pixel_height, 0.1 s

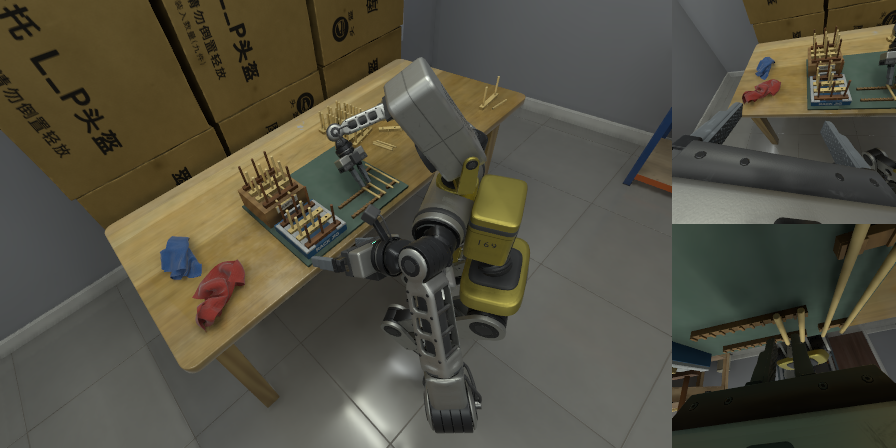R -9 853 968, 43 76 -48, 74 0 67, 20. L -68 565 433, -70 50 52, 71 36 61, 110. Base. Camera 912, -10 74 67, 99 13 0

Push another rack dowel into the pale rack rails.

R364183054500500500500 L339251347 B500500500
